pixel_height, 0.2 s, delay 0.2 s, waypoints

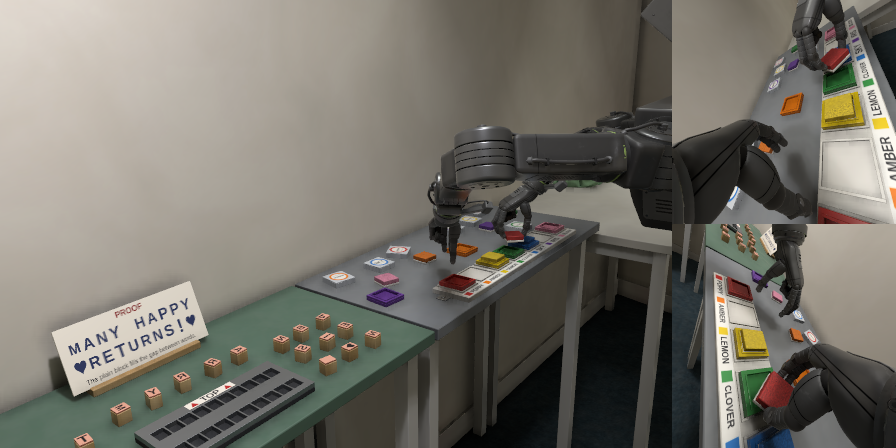R 415 490 1481, 1 100 0, -100 1 -1, 37, tips 13 14 104, 19 64 105, 5 64 105, -8 34 48, -18 34 43. L 241 496 1371, 0 100 -1, -3 -1 -100, 68, tips 12 1 105, 20 -79 105, 5 -80 105, -8 -34 55, -17 -33 50. Base. Camera 555, -1 29 96, 100 5 0

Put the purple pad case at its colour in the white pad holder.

R497240065499477501486t502517496i499491499m500492498r500500500l500500500 L430258060501526500499t500500500i500500500m500500500r500500499l500500500 B500499500
